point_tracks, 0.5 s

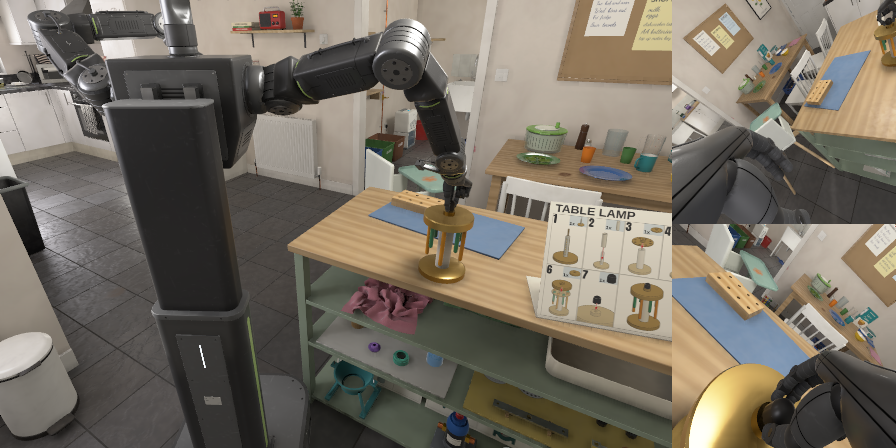R 323 -53 1050, 1 89 45, 58 -37 72, 19, tips 13 23 105, 21 54 105, 5 55 105, -8 34 50, -18 33 45. L -442 -477 1264, 3 90 44, -90 21 -37, 37, tips 12 -14 105, 19 -64 105, 5 -64 105, -8 -34 55, -18 -33 50. Base. Camera 1476, -1 -89 -45
0: (455.0, 163.3, 0.996)
1: (446.5, 206.6, 1.036)
2: (451.5, 201.9, 1.065)
3: (0.013, 0.023, 0.105)
4: (0.021, 0.054, 0.105)
5: (0.005, 0.055, 0.105)
6: (-0.008, 0.034, 0.050)
7: (-0.018, 0.033, 0.045)
10: (198.5, 43.7, 1.211)
11: (196.4, 83.4, 1.253)
12: (213.8, 82.2, 1.274)
13: (0.012, -0.014, 0.105)
14: (0.019, -0.064, 0.105)
15: (0.005, -0.064, 0.105)
16: (-0.008, -0.034, 0.055)
17: (-0.018, -0.033, 0.050)
base: (0.000, 0.000, 0.000)

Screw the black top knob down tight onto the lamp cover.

0: (455.2, 163.2, 0.996)
1: (444.7, 203.8, 1.052)
2: (453.6, 204.3, 1.049)
3: (0.014, 0.034, 0.101)
4: (0.019, 0.049, 0.103)
5: (0.005, 0.052, 0.103)
6: (-0.008, 0.036, 0.047)
7: (-0.018, 0.034, 0.043)
10: (198.6, 43.8, 1.212)
11: (196.5, 83.5, 1.254)
12: (213.9, 82.3, 1.275)
13: (0.013, -0.014, 0.105)
14: (0.020, -0.065, 0.105)
17: (-0.018, -0.033, 0.049)
